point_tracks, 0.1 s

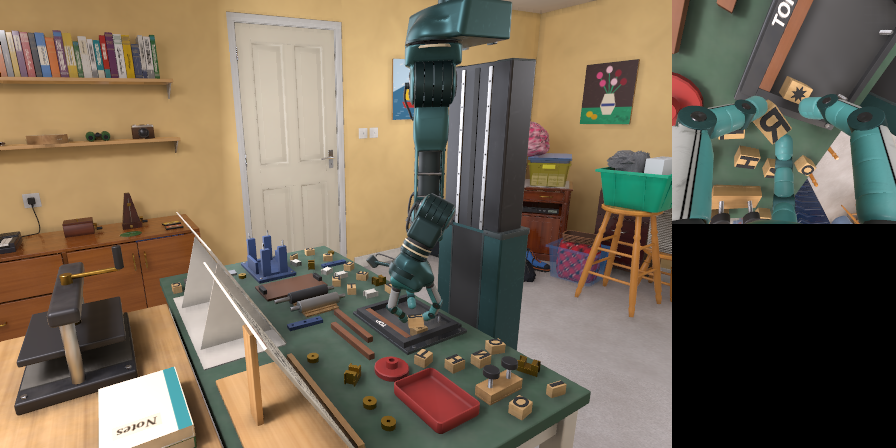R 176 198 933, 15 84 52, 86 -37 36, 36, tips 0 -26 152, 21 12 151, -25 14 152. Base. Camera 526, -3 -97 -26
0: (409.9, 268.8, 0.871)
1: (402.8, 315.9, 0.923)
2: (422.4, 304.9, 0.943)
3: (0.000, -0.026, 0.152)
4: (0.021, 0.012, 0.151)
5: (-0.025, 0.014, 0.152)
base: (0.000, 0.000, 0.000)

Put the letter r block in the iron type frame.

0: (416.7, 269.5, 0.896)
1: (405.5, 311.8, 0.955)
2: (415.7, 303.5, 0.976)
3: (0.000, -0.019, 0.150)
4: (0.015, 0.009, 0.149)
5: (-0.015, 0.010, 0.149)
